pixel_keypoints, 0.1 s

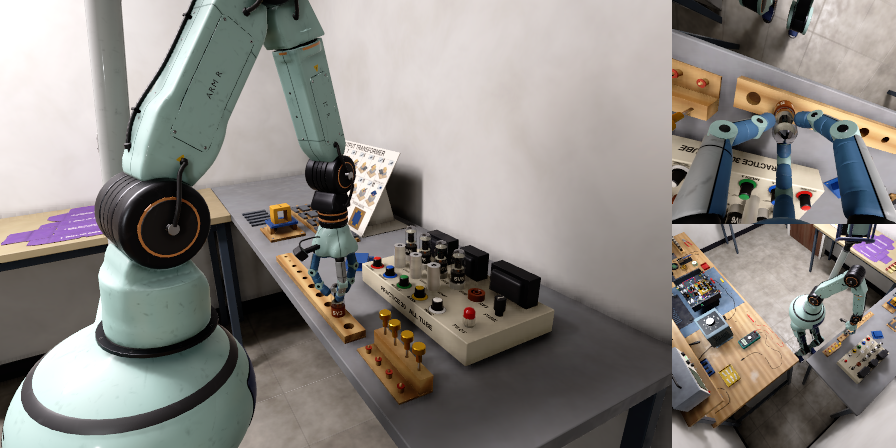R 3 140 851, 5 94 33, -25 -31 92, 27, tips 0 -20 147, 19 11 147, -19 11 147. Base. Camera 493, -5 -94 -33

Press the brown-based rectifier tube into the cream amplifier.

R497518500502603509499593492t500504499i495497498m505497498
